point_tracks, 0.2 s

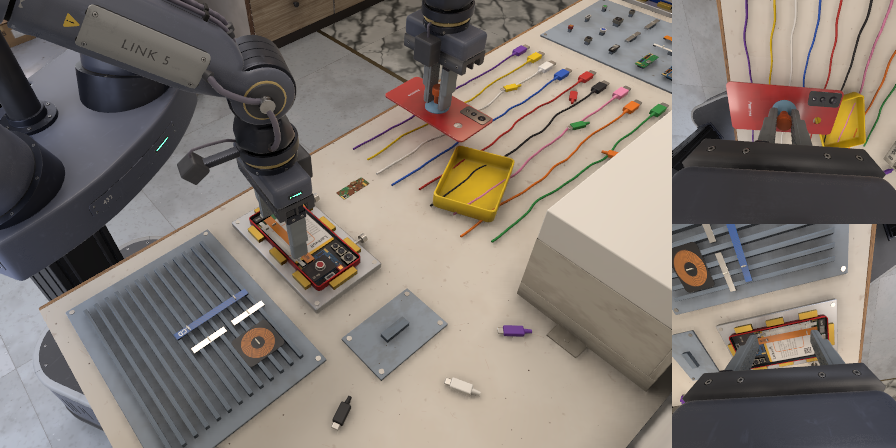R -70 4 703, 4 66 75, -53 -62 58, 75. L 156 -195 825, 5 66 75, 64 55 -53, 18. Camera 1372, -5 -66 -75
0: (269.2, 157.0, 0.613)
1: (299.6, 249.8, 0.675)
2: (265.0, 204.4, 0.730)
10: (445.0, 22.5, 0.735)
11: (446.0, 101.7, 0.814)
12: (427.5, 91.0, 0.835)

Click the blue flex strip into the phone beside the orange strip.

0: (252.5, 170.6, 0.598)
1: (274.4, 268.1, 0.657)
2: (260.7, 213.4, 0.719)
10: (445.0, 22.6, 0.735)
11: (441.6, 99.2, 0.819)
12: (431.8, 93.5, 0.830)
